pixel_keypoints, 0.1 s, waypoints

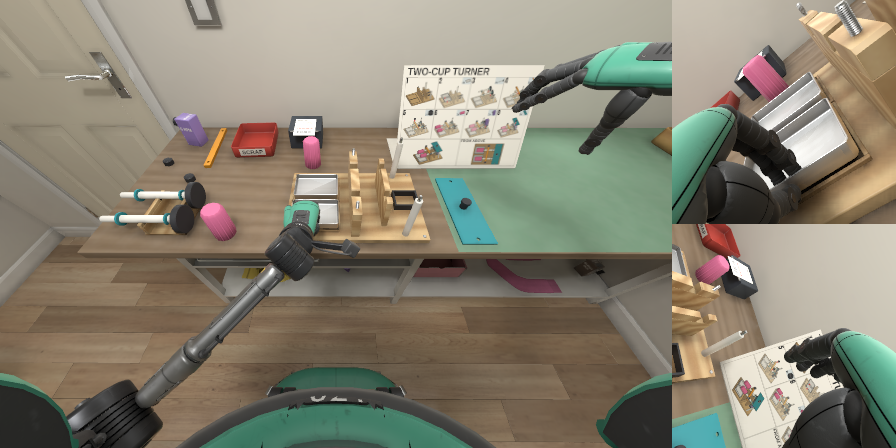R 348 -159 358, 6 24 97, -69 -69 22, 96, tips 15 -12 123, 21 106 124, 4 106 125, -13 107 122, -28 104 102. L -59 3 581, 0 26 97, -1 97 -26, 1, tips 15 -41 123, 24 -57 126, 6 -57 126, -10 -43 56, -22 -42 51. Base. Head 0 46. Camera 495, 0 -62 -78

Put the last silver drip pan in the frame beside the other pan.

R813240501748384503684320501t500500500r500500500 L471479503476509500476492505t500508500i500496499m500496499r500500500l501501501 B500500500 E503497
